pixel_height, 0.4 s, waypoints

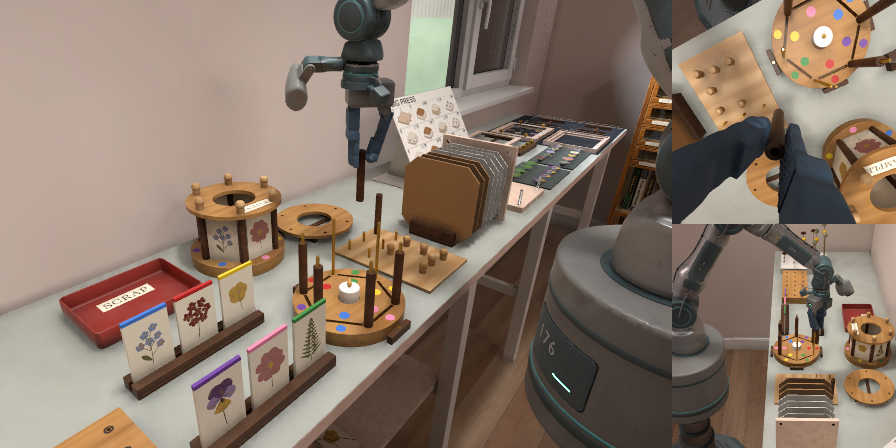R 46 250 820, 0 100 1, -99 0 -15, 15. Base. Camera 496, 1 43 90, 100 -2 0

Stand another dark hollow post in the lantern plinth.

R331163255499500500486 B500500500
